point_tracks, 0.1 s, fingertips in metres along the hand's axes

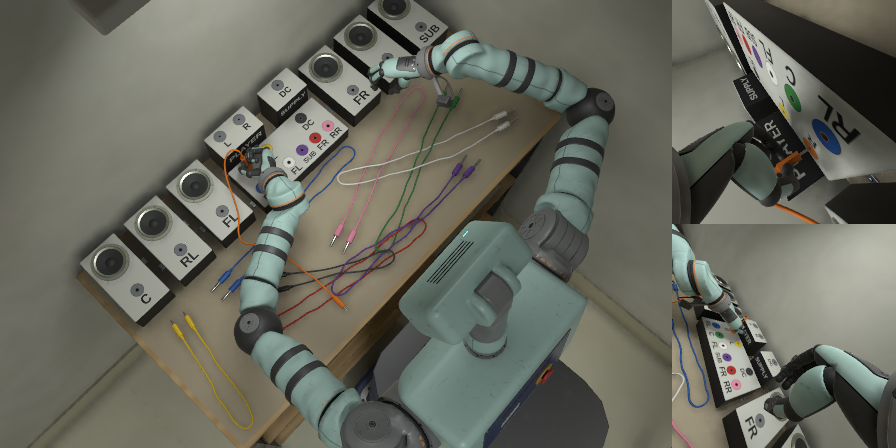R 102 -288 1370, -24 28 93, -94 -29 -16, 23, tips 13 22 105, 18 57 105, 4 57 105. L -216 -145 1479, -87 -11 48, -32 87 -37, 1, tips 15 -31 91, 15 -50 92, 5 -39 52. Base. Camera 1421, 0 -34 -94
0: (402.7, 57.7, 1.258)
1: (392.6, 90.1, 1.373)
2: (373.9, 83.5, 1.366)
3 thumb: (0.013, 0.022, 0.105)
4 index: (0.018, 0.057, 0.105)
5 middle: (0.004, 0.057, 0.105)
10: (284.0, 162.7, 1.421)
11: (238.6, 163.0, 1.475)
12: (241.9, 155.5, 1.483)
13 thumb: (0.015, -0.031, 0.091)
14 index: (0.015, -0.050, 0.092)
15 middle: (0.005, -0.039, 0.052)
base: (0.000, 0.000, 0.000)

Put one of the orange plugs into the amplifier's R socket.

0: (402.6, 57.7, 1.258)
1: (392.5, 90.1, 1.373)
2: (373.8, 83.6, 1.366)
4 index: (0.018, 0.057, 0.104)
5 middle: (0.004, 0.056, 0.105)
10: (283.7, 163.2, 1.425)
11: (238.6, 163.5, 1.480)
12: (241.8, 156.2, 1.487)
13 thumb: (0.016, -0.041, 0.085)
14 index: (0.017, -0.039, 0.085)
